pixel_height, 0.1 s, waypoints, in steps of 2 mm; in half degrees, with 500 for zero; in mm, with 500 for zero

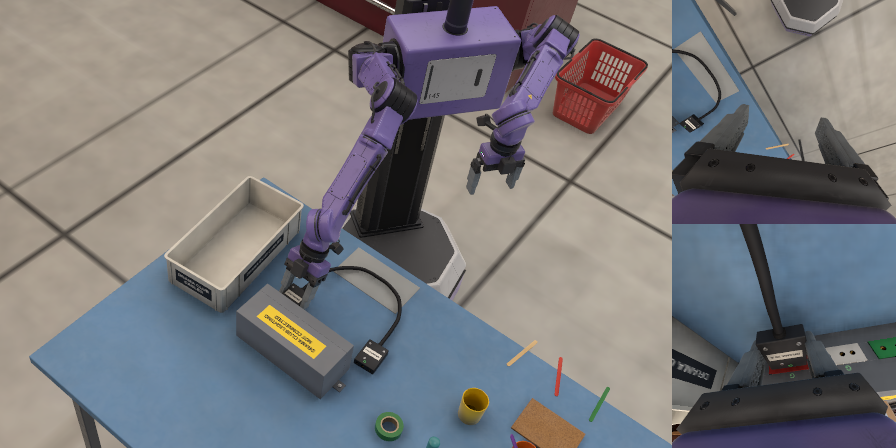R 49 1583 1182, -26 91 -33, 78 0 -62, 54. L 502 1344 1373, 0 100 0, 96 0 28, 94. Camera 2430, 7 74 67, 100 -9 0

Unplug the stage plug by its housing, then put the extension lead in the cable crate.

R301289426500500500490 L490184543
